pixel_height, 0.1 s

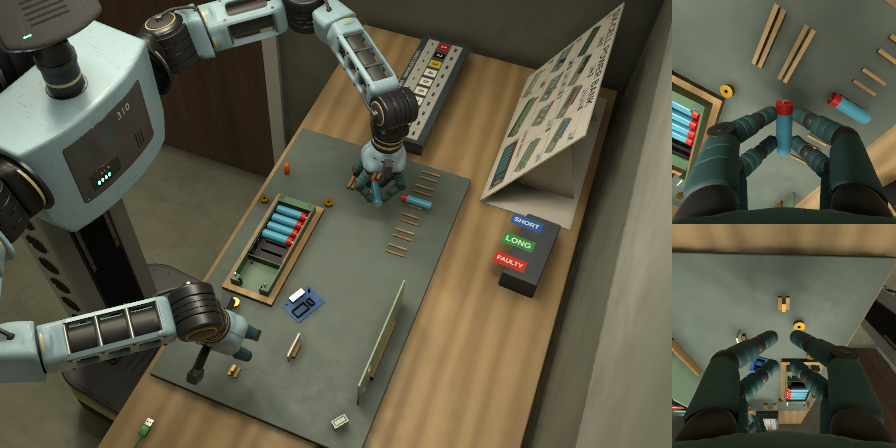R -176 1095 574, 11 95 29, -93 -1 36, 12, tips 19 -14 131, 19 14 131, -19 14 131, -19 -14 131. L 79 1114 923, -10 100 -1, 99 10 11, 12, tips 19 14 130, 19 -14 130, -19 -14 130, -19 14 130. Base. Camera 1199, 0 80 60, 100 0 0

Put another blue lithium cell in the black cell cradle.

R232340104500500500499t500500500i500500500m500500500r500500500 L350198085501558507488t500487494i500522489m500522489r500478489 B500500500
